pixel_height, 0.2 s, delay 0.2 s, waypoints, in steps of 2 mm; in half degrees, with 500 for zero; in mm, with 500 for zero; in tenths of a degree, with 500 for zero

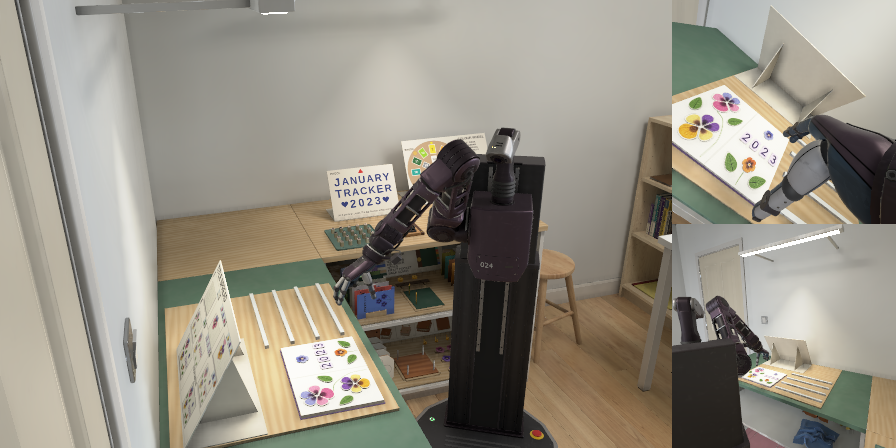R 32 837 1468, -1 100 -6, -96 -2 -27, 81, tips 13 -10 103, 20 89 104, 5 90 105, -9 34 55, -18 33 50. Base. Camera 1819, -1 39 92, 100 3 0

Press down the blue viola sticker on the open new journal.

R358298490500506500500t500500500i500500500m500499501l500500500 B500500500
